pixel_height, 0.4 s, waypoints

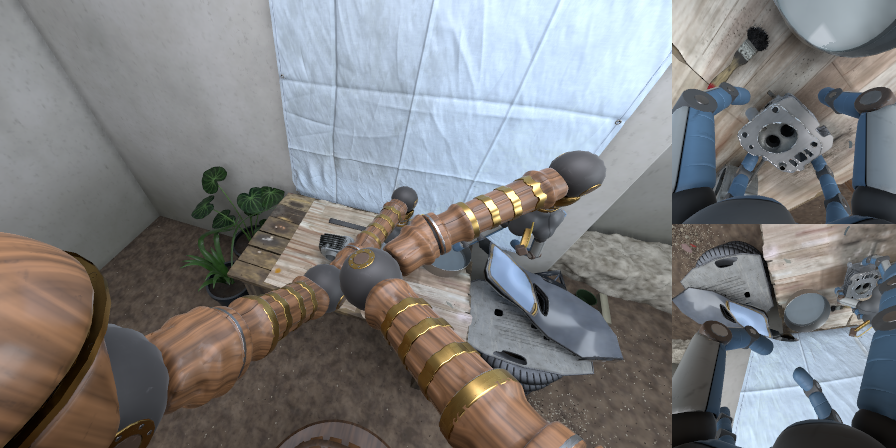R 463 574 500, 11 94 32, -28 -28 92, 46, tips 0 -33 163, 146 0 157, 0 32 162, -146 0 157. L 219 878 663, 1 100 0, 94 -1 -33, 131, tips 0 76 179, 75 0 179, 0 -75 179, -75 0 179. Camera 942, 0 73 68, 100 0 0

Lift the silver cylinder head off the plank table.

R506232367500500500501t500500500i500500499m500500500r500500499 L391252061500500500501t500500500i501500500m500499500r499500500
